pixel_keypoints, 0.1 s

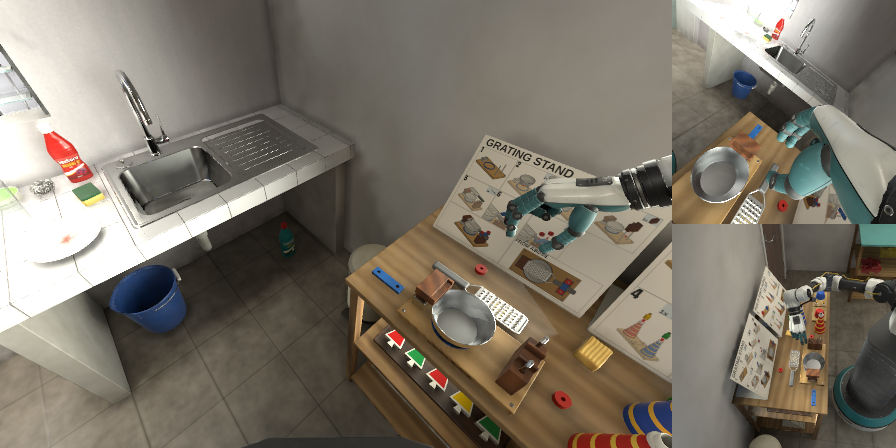R 335 23 503, -21 71 67, -79 -53 31, 41, tips 15 19 124, 23 75 125, 6 75 125, -10 40 66, -21 39 60. Base. Head -1 43. Camera 657, 0 -71 -70

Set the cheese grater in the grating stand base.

R744434502710534500672502503t500500500i500500500m500500500r500500501l500500499 B490474568
